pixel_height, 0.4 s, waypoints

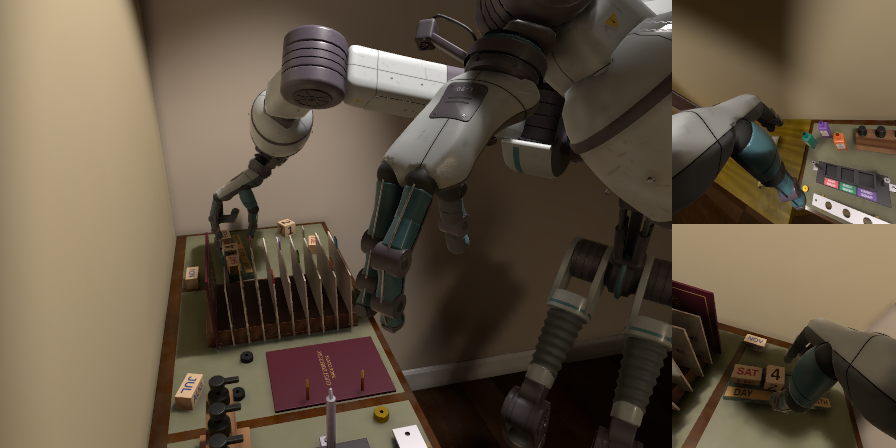R -269 561 1161, 1 97 -26, -100 -1 -10, 39, tips 21 17 153, 21 99 155, 9 55 93. L 77 218 381, 0 100 1, 63 0 78, 119, tips 21 14 152, 30 -130 154, 6 -130 154. Base. Camera 650, 0 42 91, 100 0 0

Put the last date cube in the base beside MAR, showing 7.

R245226089500558499501t500500500i500501500m500500500 L421265432 B500500500
